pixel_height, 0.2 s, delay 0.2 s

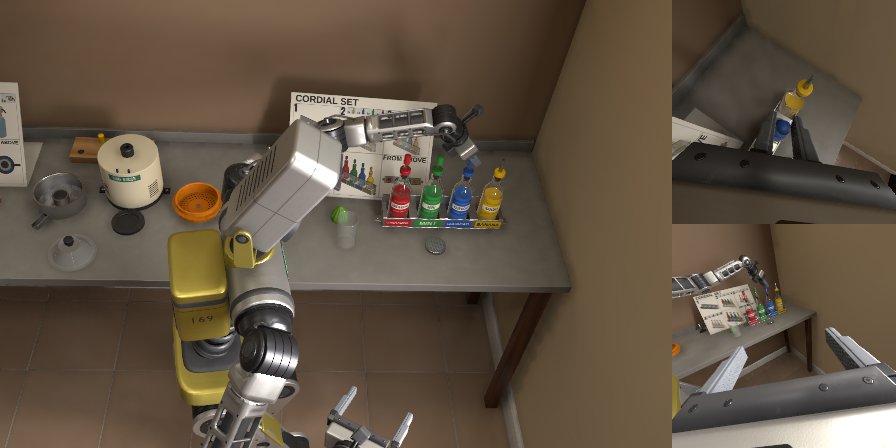R 167 1289 680, 49 16 86, 87 -7 -48, 110. L 459 1338 1451, 54 81 22, 37 0 -93, 22. Base. Camera 1588, 5 75 66, 100 -6 0

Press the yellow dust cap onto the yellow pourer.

R378406299500500500500 L472157252500500500507 B500500500
